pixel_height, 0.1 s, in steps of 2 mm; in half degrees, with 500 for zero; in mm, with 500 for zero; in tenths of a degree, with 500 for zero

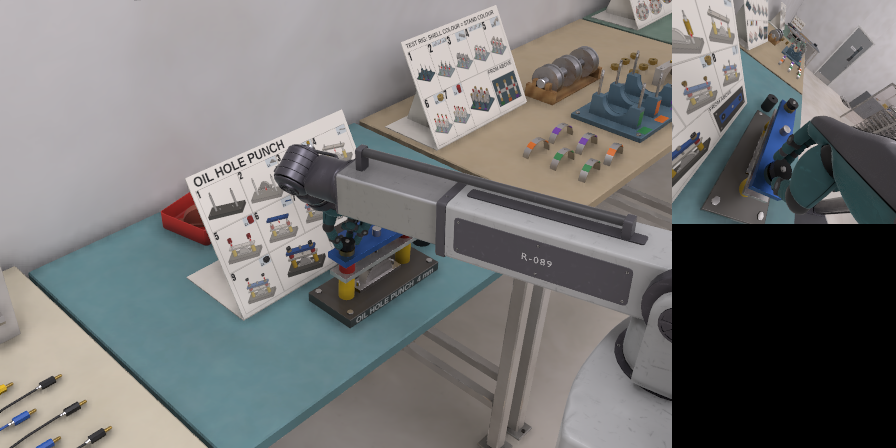R 22 881 1228, 0 100 1, 83 0 56, 20, tips 11 29 121, 25 61 123, 7 66 123, -8 29 64, -17 31 56. Base. Camera 1858, 0 57 82, 100 0 0

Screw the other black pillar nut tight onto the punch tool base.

R345239489499528500485t512548468i495472487m498468481r500500500l500500501 B500500500
